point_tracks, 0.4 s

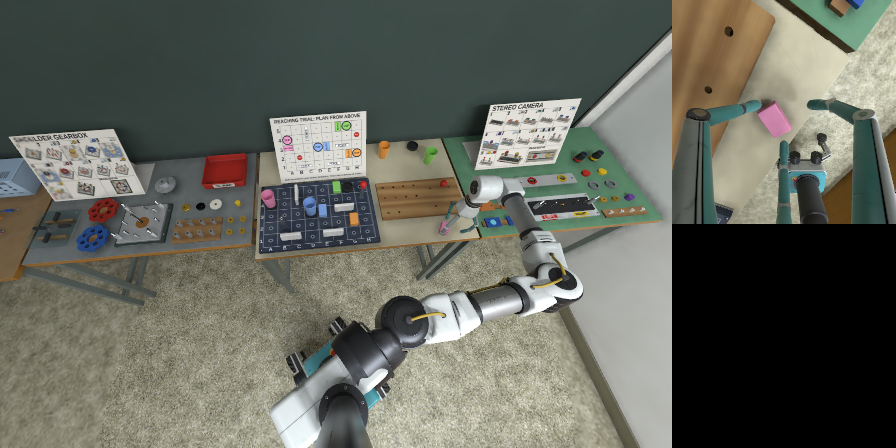R 497 14 1111, 1 47 88, 11 88 -46, 80, tips 0 -46 199, 40 23 200, -41 24 200. Base. Head -36 62. Camera 1030, -1 -46 -89
0: (461.8, 212.3, 1.005)
1: (446.3, 216.2, 1.135)
2: (453.7, 236.7, 1.088)
3: (0.000, -0.046, 0.199)
4: (0.040, 0.023, 0.200)
5: (-0.041, 0.024, 0.200)
base: (0.000, 0.000, 0.000)
head: (-0.631, 1.084)

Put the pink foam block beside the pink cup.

0: (459.8, 214.5, 1.021)
1: (444.7, 218.0, 1.151)
2: (451.9, 238.4, 1.104)
3: (0.000, -0.047, 0.199)
4: (0.041, 0.024, 0.200)
5: (-0.040, 0.024, 0.200)
head: (-0.628, 1.084)
